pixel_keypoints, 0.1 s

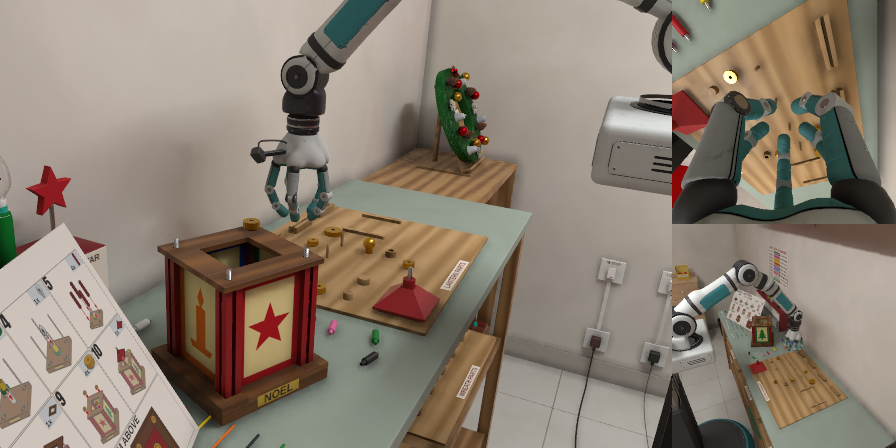R -69 -27 1220, -6 94 33, 22 -31 92, 40, tips 0 -28 147, 26 -9 146, 16 22 146, -16 22 147, -26 -9 146. Base. Camera 526, 6 -94 -34

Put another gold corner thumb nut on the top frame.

R473395551468490553472476548t500500500i500500500m500500500r500500500l501500500 B500500500
